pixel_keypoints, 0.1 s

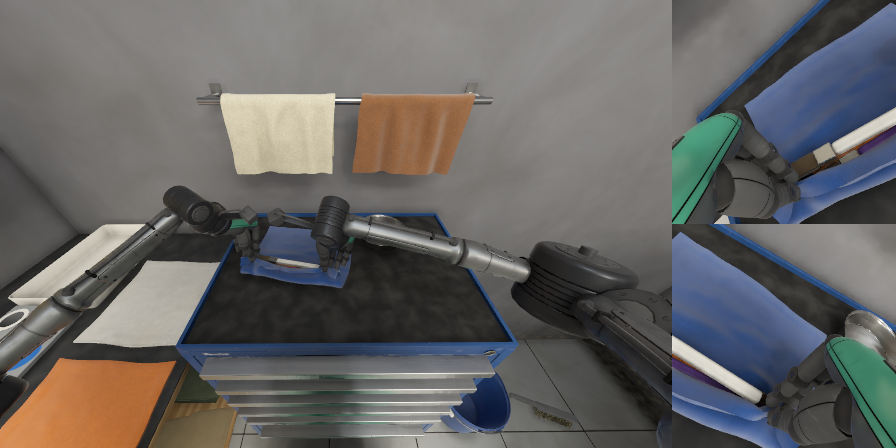R -25 98 557, -11 83 55, 18 -53 83, 0, tips 14 37 125, 22 50 126, 4 51 125, -13 47 122, -28 49 110. L -212 79 580, 7 85 52, -20 52 -83, 0, tips 14 -38 126, 19 -52 126, 3 -51 125, -12 -47 122, -28 -49 110. Base. Head 0 36. Camera 578, 0 -79 -61

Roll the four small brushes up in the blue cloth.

R493496509488560504490552505t503527489i498488495m501495498r500501500l500500500 L406481508417546504421539504t503473489i501516494m501505497r500499500l500500500 B500500500 E499500
